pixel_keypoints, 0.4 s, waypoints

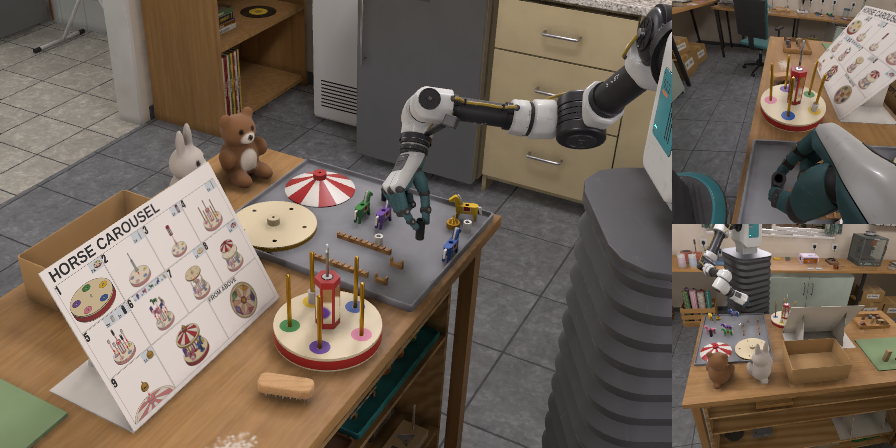R 165 -6 1764, 33 93 15, -76 35 -55, 6, tips 15 31 124, 16 60 125, 6 44 66, -10 41 58, -21 40 53. Base. Camera 1860, 0 -84 -54

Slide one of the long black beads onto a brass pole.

R536410454558497451550502453t500508498i501491497m500501496r499503498l500501498 B500500500
